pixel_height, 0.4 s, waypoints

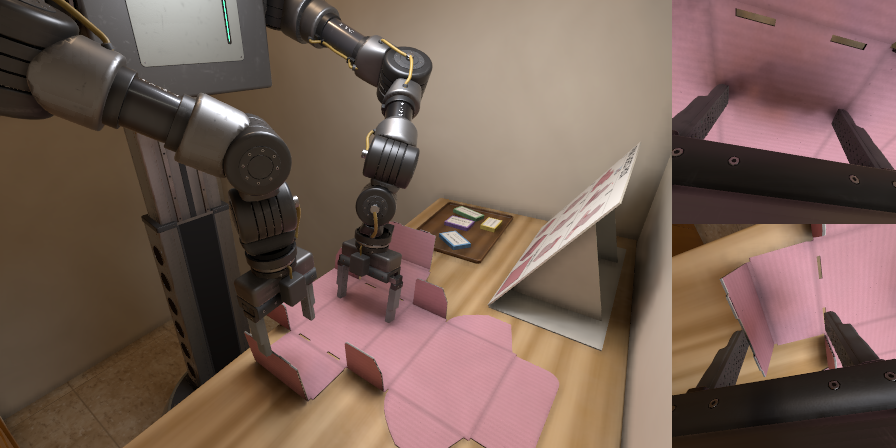R -88 398 441, 6 100 5, 66 -8 74, 81. L 43 471 590, -11 98 -13, 75 0 -66, 110. Base. Camera 488, -1 45 90, 100 3 0

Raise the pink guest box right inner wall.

R295342052509499494493 L364307003500500500501 B500500501
